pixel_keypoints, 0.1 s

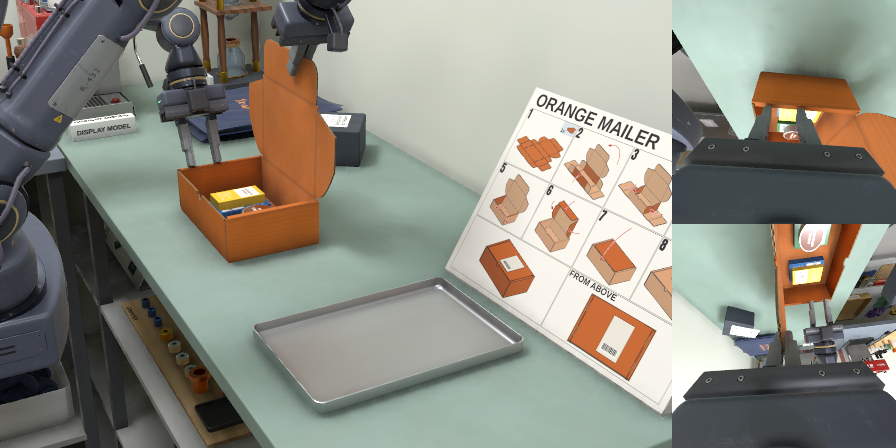R -62 -249 1412, -29 54 79, -89 15 -43, 2. L -230 -115 1551, 19 98 3, 89 -19 41, 35. Base. Camera 625, 0 -91 -41

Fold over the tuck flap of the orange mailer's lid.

R472183496466262500456267502 L354302501384398502351407500 B500500500
